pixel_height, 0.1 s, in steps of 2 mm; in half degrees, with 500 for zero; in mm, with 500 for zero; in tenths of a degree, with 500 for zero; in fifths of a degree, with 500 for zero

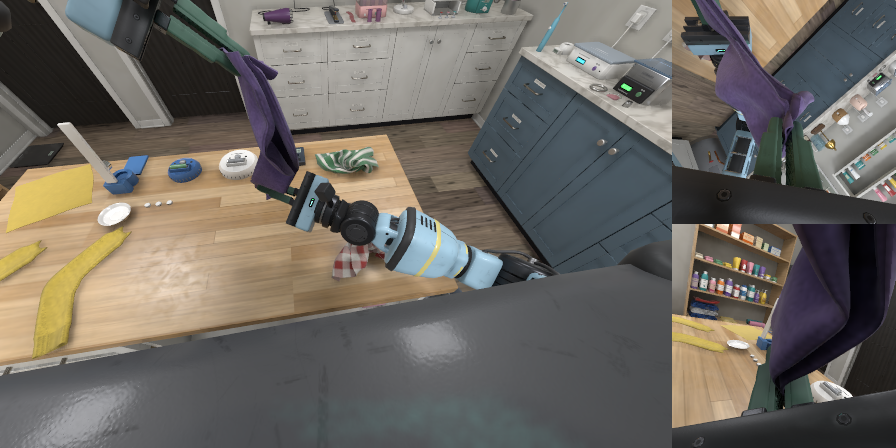R -145 353 343, -93 -16 33, 36 -48 80, 4. L -118 115 316, 69 70 18, 47 -63 62, 6. Base. Head -10 55. Camera 1380, 0 82 58, 100 0 0

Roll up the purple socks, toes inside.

R264185513525505491496 L229058632494491499501 B500500500
